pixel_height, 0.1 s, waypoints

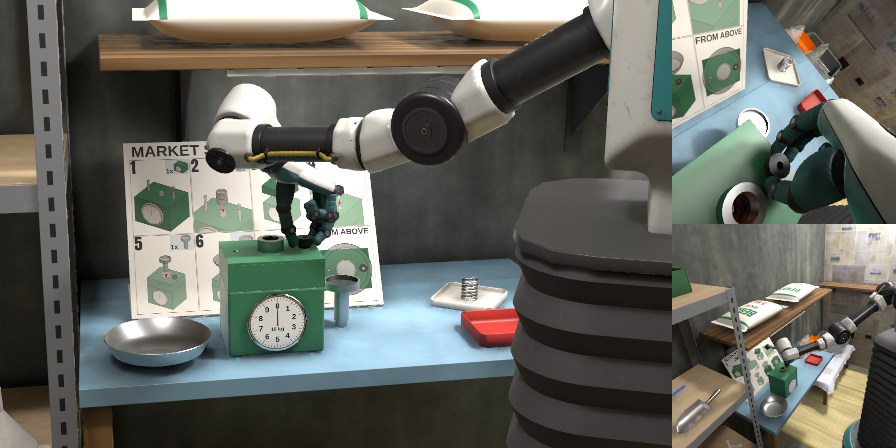R -42 452 1636, 0 100 0, 85 -1 53, 21, tips 15 28 125, 24 65 126, 7 64 126, -10 41 66, -22 39 59. Base. Camera 620, 0 26 97, 100 -1 0

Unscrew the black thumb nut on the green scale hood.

R304235168499494500485t502515495i499496498m499494496r500500497l501500498 B500500500
